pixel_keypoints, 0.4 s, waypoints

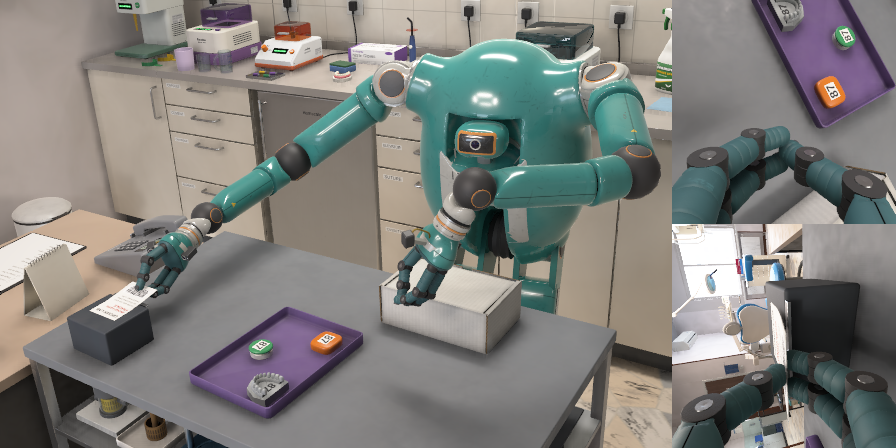R -397 128 1632, -46 60 -65, 20 79 58, 0, tips 0 -5 145, 12 7 146, -12 7 146. L 120 128 1408, -47 79 39, -38 -58 72, 0, tips 0 5 145, 12 -4 146, -12 -3 146. Base. Camera 853, -7 -91 -41

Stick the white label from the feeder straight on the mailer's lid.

R346502498312555502317566502t500514492i500489495m500490495 L601527500t500498499i500501500m500501499 B500500500
